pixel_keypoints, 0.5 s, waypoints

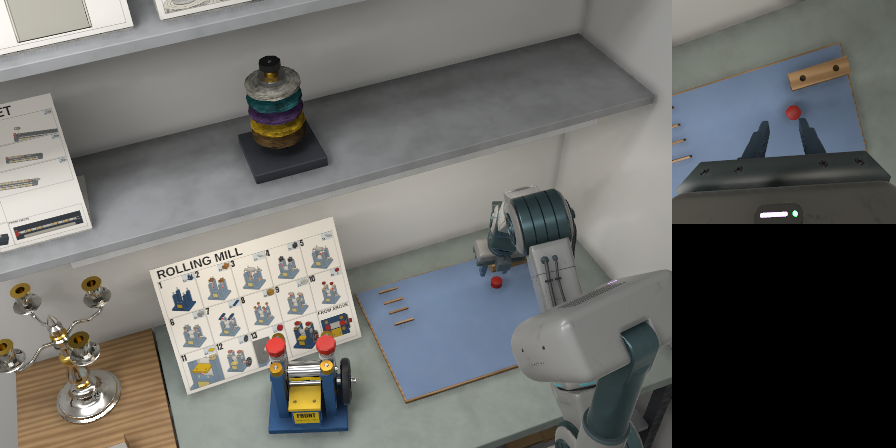R 376 109 1806, 3 51 86, 99 -12 4, 42. Base. Camera 1417, -6 -73 -68

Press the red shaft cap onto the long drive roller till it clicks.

R666527513648566512673563510 B500500500
